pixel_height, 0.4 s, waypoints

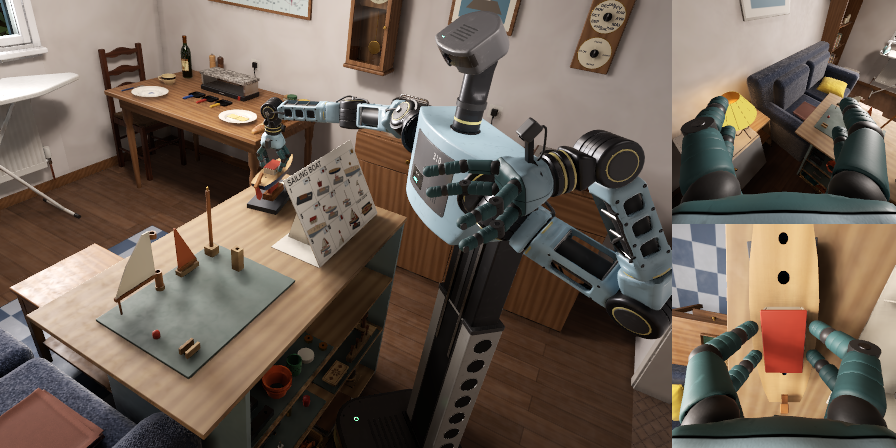R -169 774 1601, 2 99 10, 94 2 -33, 52, tips 19 -34 131, 19 34 131, -19 34 131, -19 -34 131. L 181 307 549, -93 33 -14, -16 -2 99, 112, tips 19 66 131, 19 -66 131, -19 -66 131, -19 66 131. Base. Camera 924, 5 54 84, 100 -8 0

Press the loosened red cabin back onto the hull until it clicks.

R273159165491500509477t500512499i500484497m500483497r500517497 L449204618500500500500 B500500500
